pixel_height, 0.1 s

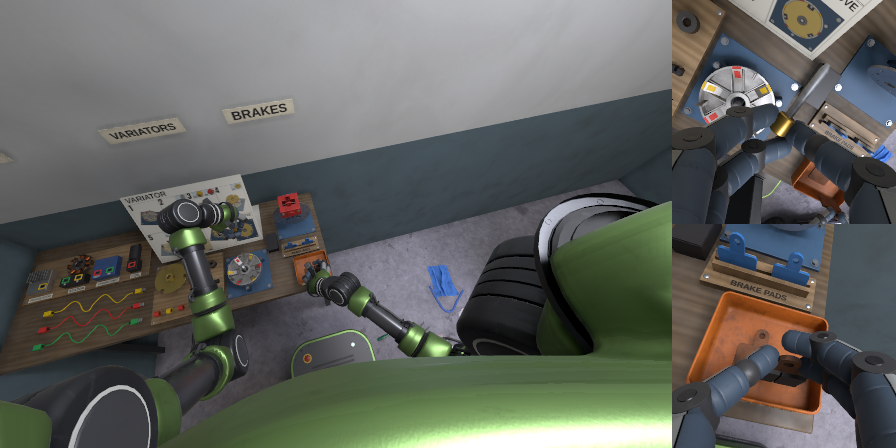R -79 850 305, -20 67 72, 83 -28 49, 7, tips 0 -12 145, 12 7 144, -12 16 147. L -335 710 382, -4 99 14, 72 -7 69, 0, tips 0 9 145, 12 -12 148, -12 -1 144. Base. Camera 952, 0 87 50, 100 0 0

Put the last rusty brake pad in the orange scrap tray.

R314268073496500499493t500505498i500500500m500490497 L236230241t500491496i500516492m500502499 B500500500
